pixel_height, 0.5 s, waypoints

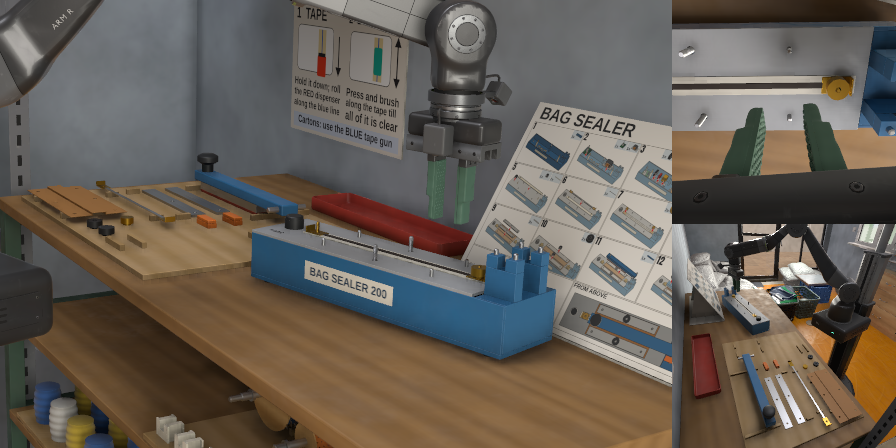R 154 308 1355, 0 100 1, 77 0 -64, 28. Base. Camera 461, 1 24 97, 100 -4 0

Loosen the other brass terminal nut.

R483225143499553500500 B500500500
